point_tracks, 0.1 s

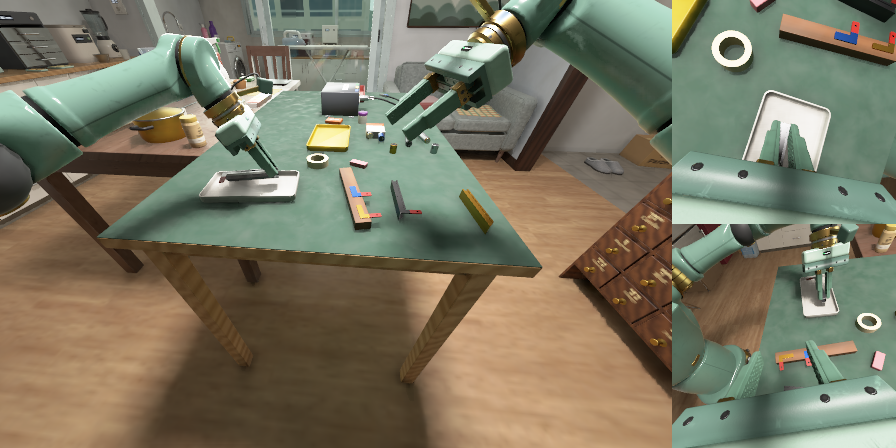R 101 -153 336, -77 56 32, -17 -66 73, 60. L -143 -122 495, 43 64 63, 12 65 -75, 12. Camera 278, 0 -75 -66
0: (480.2, 57.2, 0.297)
1: (413.6, 130.2, 0.307)
2: (392.7, 112.9, 0.365)
10: (230.9, 116.5, 0.419)
11: (269.7, 171.1, 0.483)
12: (271.1, 164.4, 0.507)

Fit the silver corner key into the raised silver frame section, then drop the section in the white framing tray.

0: (480.2, 57.2, 0.297)
1: (413.6, 130.2, 0.306)
2: (392.7, 113.0, 0.365)
10: (231.0, 118.1, 0.421)
11: (269.9, 170.9, 0.490)
12: (270.8, 166.6, 0.505)
